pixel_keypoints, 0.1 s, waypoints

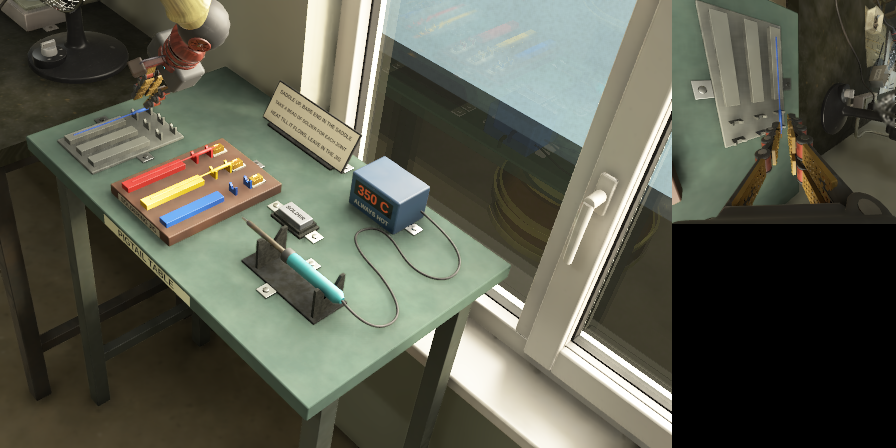R -346 -236 1478, -50 27 82, -48 -88 0, 11. Base. Camera 882, 10 -75 -65

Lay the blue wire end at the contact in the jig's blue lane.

R331273509315325509307304509 B501500500
